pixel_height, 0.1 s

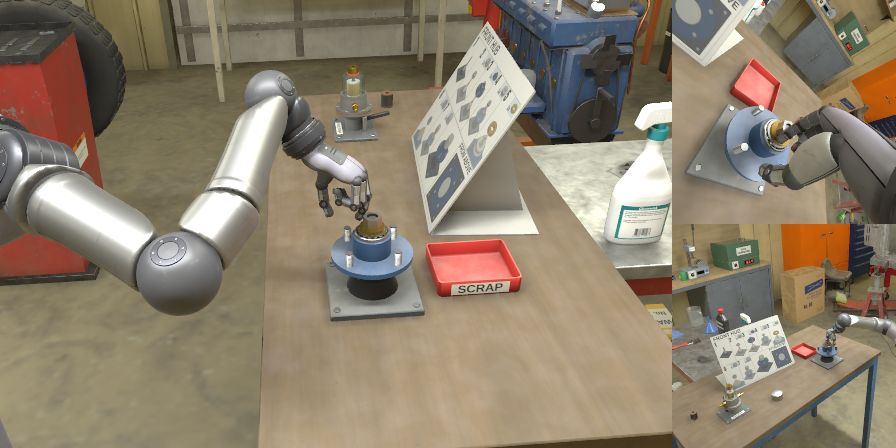R 1 482 824, 0 100 0, 97 0 -24, 20, tips 13 15 104, 13 59 105, 5 36 62, -9 34 55. Base. Camera 619, -1 52 85, 100 3 0

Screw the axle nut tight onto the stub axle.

R354208137500500500500t500500500i500502500m500500500r500500500
